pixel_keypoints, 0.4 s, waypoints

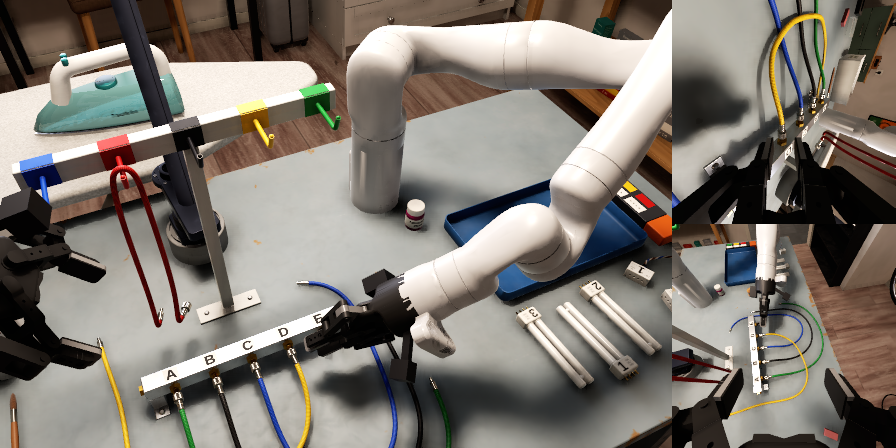R -224 78 526, 65 40 65, 22 72 -66, 85. L -13 162 808, -81 45 36, -54 -37 -75, 24. Camera 779, -1 -68 -73

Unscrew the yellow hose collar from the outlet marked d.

R123557499255559502248707497 L540646536458686525475698525
